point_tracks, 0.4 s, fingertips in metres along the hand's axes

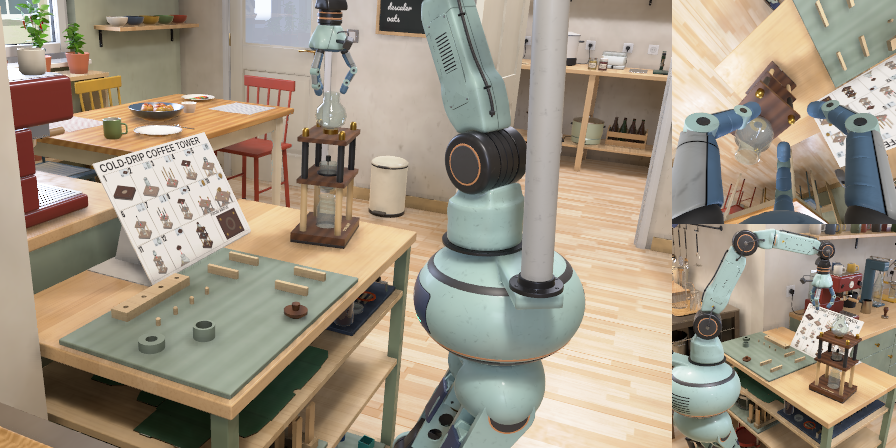R -21 -333 1650, -4 94 34, -100 -4 -1, 60, tips 0 -38 146, 33 19 146, -33 19 146. Base. Camera 657, 4 -94 -33
0: (328.1, 36.1, 1.609)
1: (342.7, 87.5, 1.650)
2: (309.9, 86.2, 1.649)
3 thumb: (0.000, -0.038, 0.146)
4 index: (0.033, 0.019, 0.146)
5 middle: (-0.033, 0.019, 0.146)
base: (0.000, 0.000, 0.000)

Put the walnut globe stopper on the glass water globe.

0: (322.9, 55.7, 1.534)
1: (338.2, 108.5, 1.582)
2: (304.1, 108.4, 1.566)
4 index: (0.032, 0.019, 0.147)
